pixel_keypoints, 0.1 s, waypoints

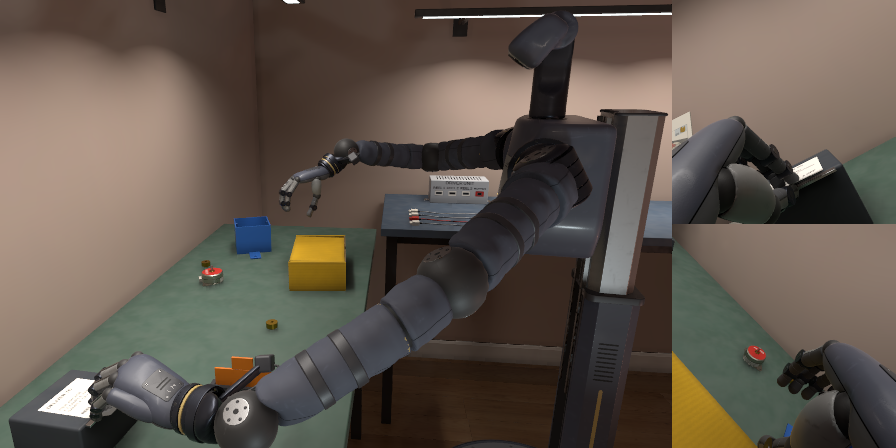R -103 -40 1347, -24 97 2, -88 -21 -43, 51, tips 15 14 125, 21 80 125, 4 81 125, -12 81 122, -27 83 109. L -296 238 668, -69 49 54, 62 77 10, 0, tips 15 -41 123, 20 -52 126, 4 -55 124, -13 -55 122, -28 -50 110. Base. Camera 501, 0 -96 -28

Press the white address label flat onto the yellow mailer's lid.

R473414499475482501448471498t500500500i500500500m500500500r500500500l500500500 L327707498290759498280743499t502486494i499513495m500504499r501505498l500500500 B499500500
